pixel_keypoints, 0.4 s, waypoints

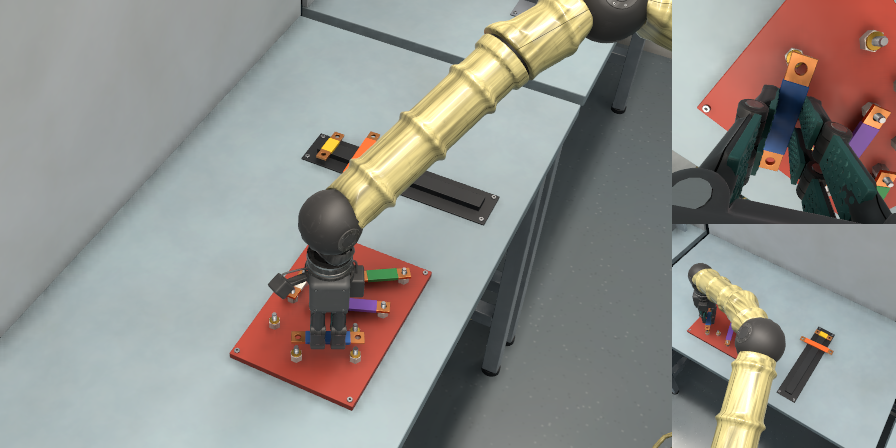R -12 158 1537, -2 70 72, -2 -72 70, 21. Base. Camera 1289, 3 -70 -72

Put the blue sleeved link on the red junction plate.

R492585502490677503491651499 B500500500
